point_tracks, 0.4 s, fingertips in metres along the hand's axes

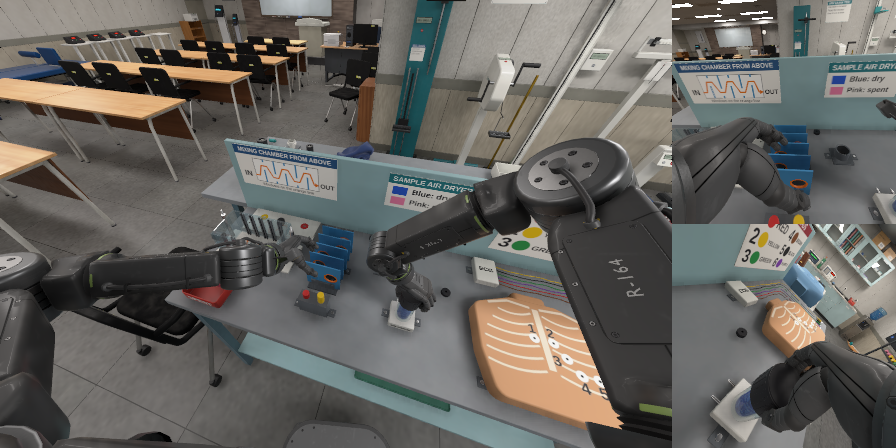R 198 190 597, 0 71 71, 97 16 -16, 48, tips 12 8 104, 18 70 105, 3 69 105, -11 63 102, -23 65 91. L -55 87 557, 60 52 61, 10 71 -70, 64, tips 12 -1 105, 20 -78 106, 5 -78 105, -9 -34 55, -18 -32 50. Base. Camera 692, 0 -71 -71
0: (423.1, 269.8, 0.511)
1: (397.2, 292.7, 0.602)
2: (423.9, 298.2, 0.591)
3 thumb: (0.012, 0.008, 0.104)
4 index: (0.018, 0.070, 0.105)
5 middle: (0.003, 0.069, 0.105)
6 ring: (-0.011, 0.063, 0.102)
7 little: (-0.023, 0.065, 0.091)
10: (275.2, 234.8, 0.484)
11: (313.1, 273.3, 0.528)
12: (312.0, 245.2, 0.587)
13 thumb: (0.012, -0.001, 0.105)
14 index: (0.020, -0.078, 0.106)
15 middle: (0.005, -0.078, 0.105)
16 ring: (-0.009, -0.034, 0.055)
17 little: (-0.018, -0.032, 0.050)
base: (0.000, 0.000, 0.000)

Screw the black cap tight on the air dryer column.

0: (422.8, 270.0, 0.512)
1: (405.5, 286.6, 0.615)
2: (415.5, 304.9, 0.579)
3 thumb: (0.016, 0.032, 0.100)
4 index: (0.017, 0.055, 0.103)
5 middle: (0.003, 0.061, 0.104)
10: (275.7, 234.8, 0.484)
11: (313.5, 273.4, 0.528)
12: (312.4, 245.3, 0.587)
